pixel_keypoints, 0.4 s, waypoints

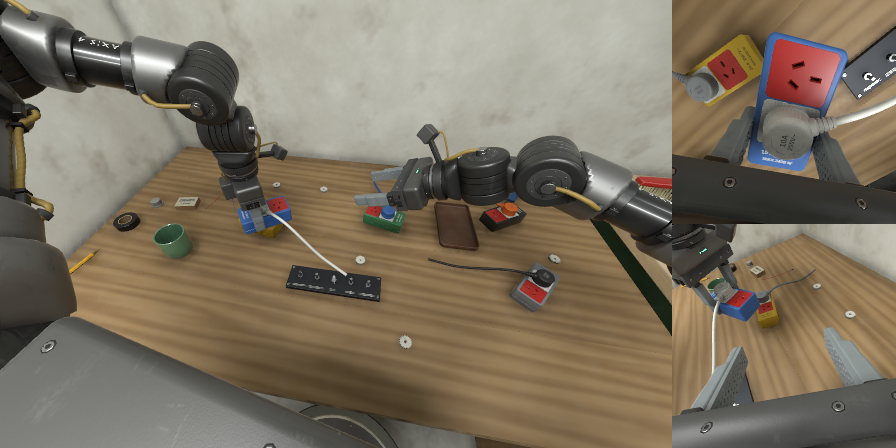R 70 -77 531, -80 0 60, 46 -65 61, 78. L -181 -18 575, 0 68 74, 43 67 -61, 55. Base. Head 19 47. Camera 544, 0 -68 -74

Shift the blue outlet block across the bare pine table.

R590436500 L432412532453482554429471503 B500500500
